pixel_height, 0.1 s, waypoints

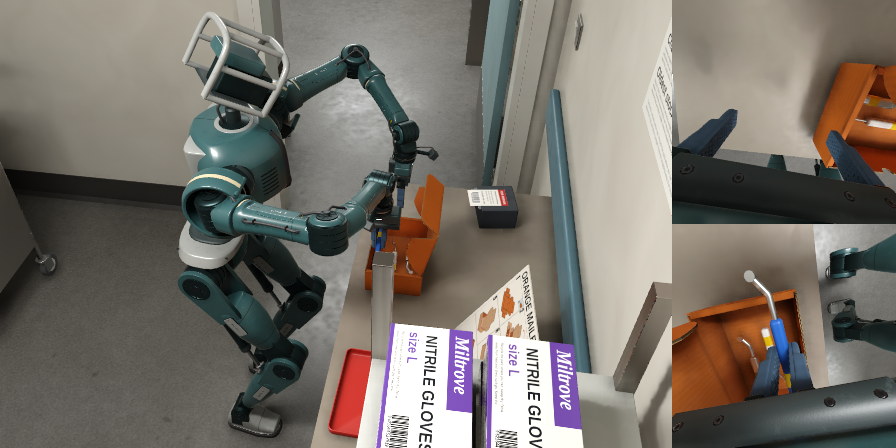R 82 1281 1331, -1 100 0, -99 -1 16, 13. L 167 1313 1582, -2 99 -10, -19 -10 -98, 110. Base. Camera 1410, -2 67 74, 100 3 0

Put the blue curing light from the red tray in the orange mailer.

R381232119501497500497 L402192097500500498500 B500500500
